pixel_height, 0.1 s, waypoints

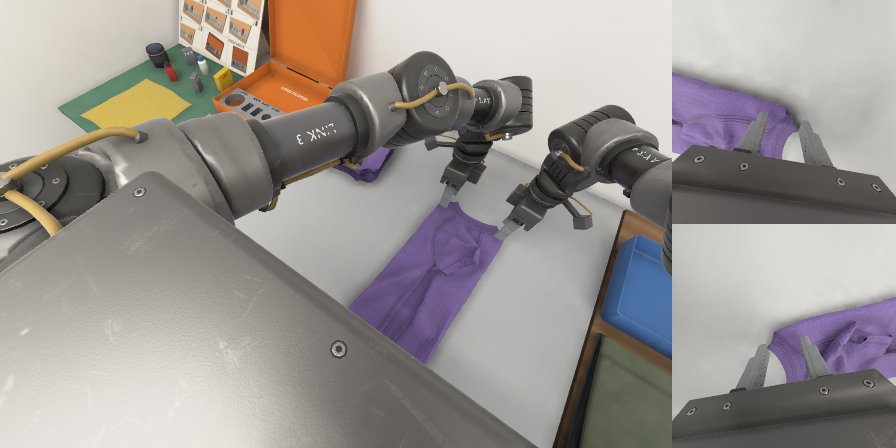R 401 604 353, -12 99 -4, -64 -11 -76, 44. L 288 604 447, -1 99 -13, 64 11 76, 44. Base. Camera 648, 0 86 52, 100 0 0

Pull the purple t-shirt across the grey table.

R501232023500500500500 L446200022500500499500 B501500500
